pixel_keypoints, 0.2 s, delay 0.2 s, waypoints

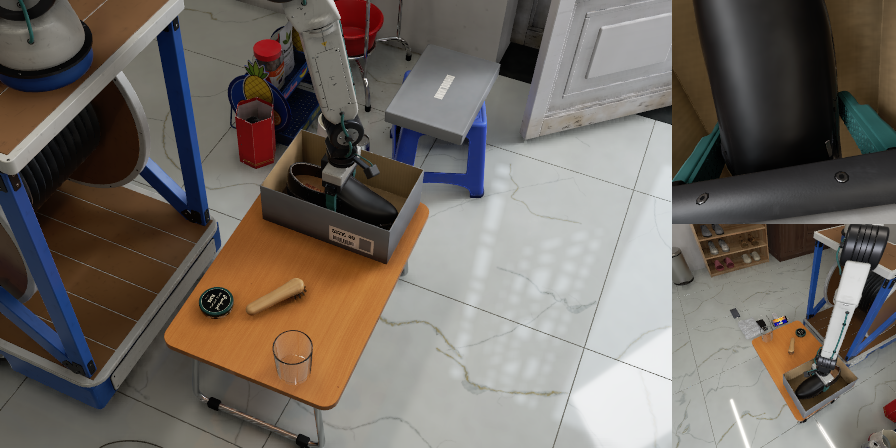R 11 -67 1937, -1 66 75, -42 68 -60, 94. Camera 1749, 1 -65 -76

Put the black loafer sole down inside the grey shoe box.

R504411507512443505495486508
